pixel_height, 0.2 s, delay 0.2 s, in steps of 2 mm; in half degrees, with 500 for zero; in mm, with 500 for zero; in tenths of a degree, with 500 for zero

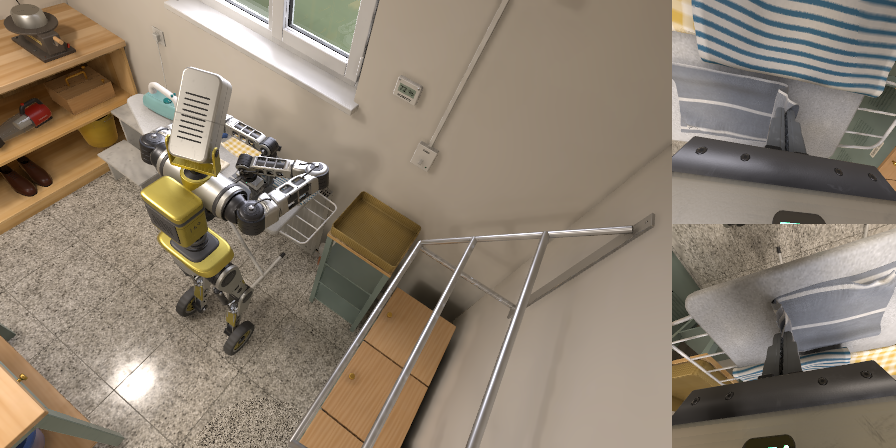R -138 1229 1017, 14 98 17, -81 1 59, 2. L -83 1228 1088, 3 100 2, 81 -2 -59, 2. Base. Camera 2195, 14 80 58, 98 -18 0

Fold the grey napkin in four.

R245184487499500499498 L260174487499500499498
